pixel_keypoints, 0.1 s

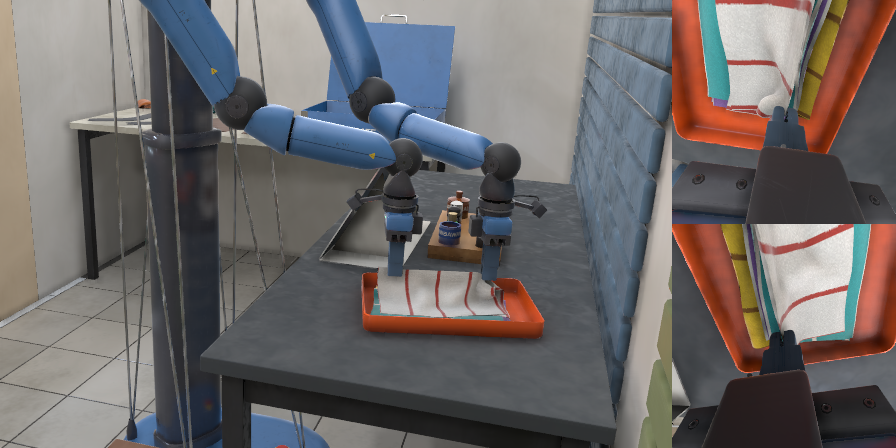R 117 89 1415, -4 96 29, -2 29 -96, 2. L 303 97 1413, -4 96 29, 2 -29 96, 2. Base. Camera 568, 4 -96 -29

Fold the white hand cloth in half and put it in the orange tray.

R561484508556568506557571510 L656490509649574506650577511 B500500500
